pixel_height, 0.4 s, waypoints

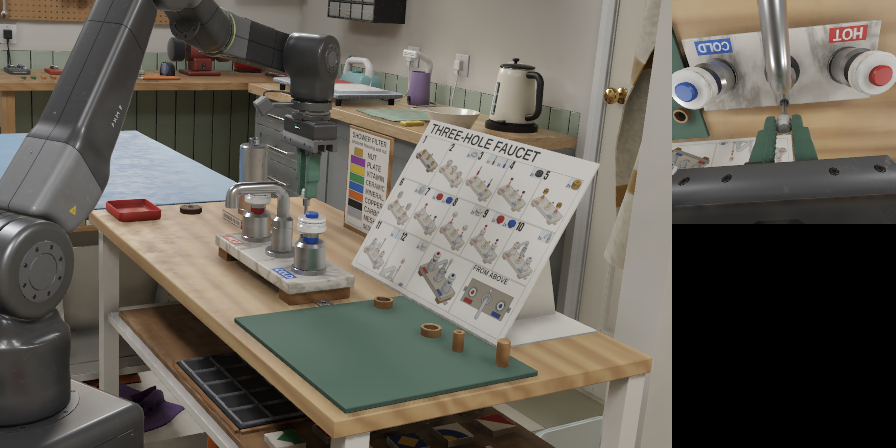R -29 344 1573, 0 100 0, -49 0 87, 17. Base. Camera 495, 1 25 97, 100 -6 0

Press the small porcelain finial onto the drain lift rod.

R305197136500500500484 B500500500
